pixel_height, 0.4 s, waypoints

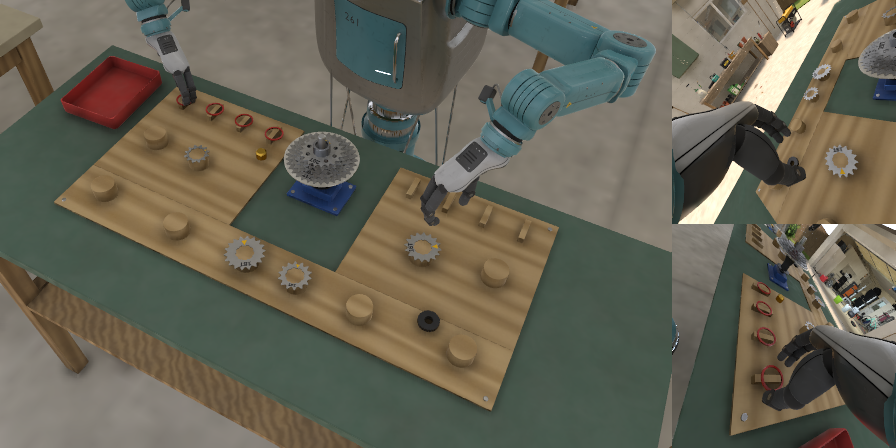R -338 921 1108, 1 100 -1, 46 -1 -89, 51, tips 15 13 125, 24 79 125, 6 80 125. L 200 772 642, 0 100 0, 85 0 53, 51, tips 15 -13 125, 24 -80 126, 6 -80 125. Base. Camera 960, 1 79 62, 100 -2 0

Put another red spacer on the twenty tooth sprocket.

R184096021500500500500t500500500i500500500m500500500 L447206188500500500501t500500500i500500500m500500500 B500500500
